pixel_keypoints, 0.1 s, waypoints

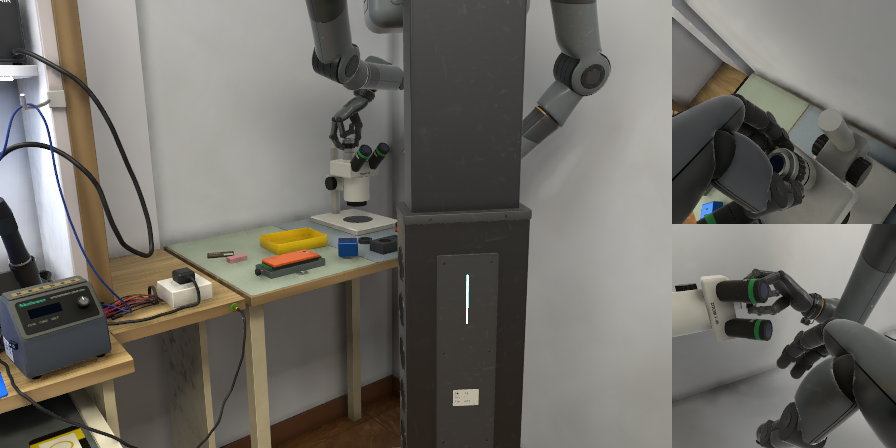R 229 -160 1518, 20 15 97, -62 -74 24, 60, tips 16 8 124, 27 85 125, 6 85 125, -13 40 66. L 38 -239 1681, 15 94 30, 95 -22 23, 29, tips 17 -26 123, 26 -71 124, 6 -70 124, -13 -41 64. Base. Camera 1178, -2 -97 -24

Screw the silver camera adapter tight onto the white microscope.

R581391500595427499573392500t500500500i500500500m500500500r500500499 L505318503517377495506380504t500489497i499505499m500506498r500500497 B500500500
